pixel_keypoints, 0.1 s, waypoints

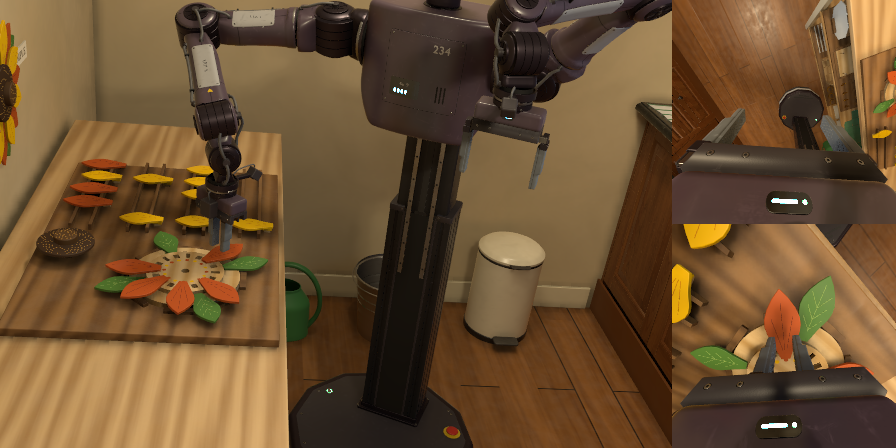R -251 40 1815, -10 88 46, 75 37 -55, 23. L 276 -88 1429, -10 88 46, -92 -25 29, 110. Base. Camera 980, 10 -88 -46

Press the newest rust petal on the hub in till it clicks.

R379456493374528490380534497 L674322500 B500500500
